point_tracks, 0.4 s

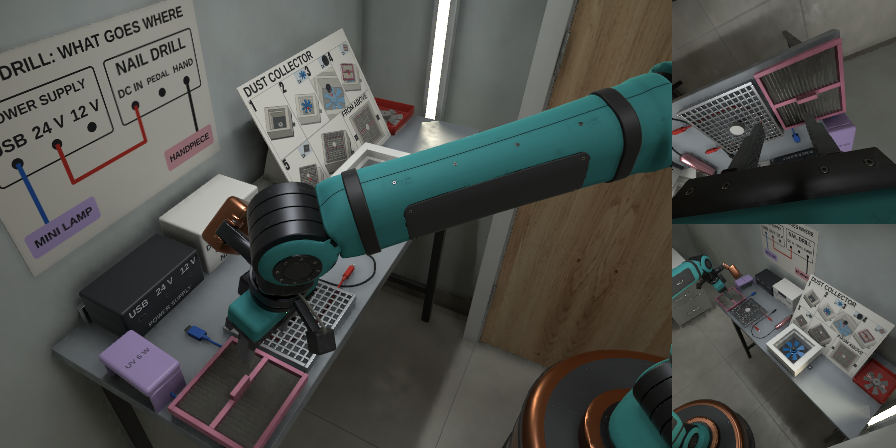R -97 153 639, -24 64 73, -60 49 -63, 56. Camera 621, -1 -78 -63
0: (275.7, 288.7, 0.551)
1: (281.8, 319.1, 0.663)
2: (242.4, 355.5, 0.615)

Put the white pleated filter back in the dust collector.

0: (259.9, 317.1, 0.522)
1: (262.6, 342.8, 0.634)
2: (226.1, 387.5, 0.582)
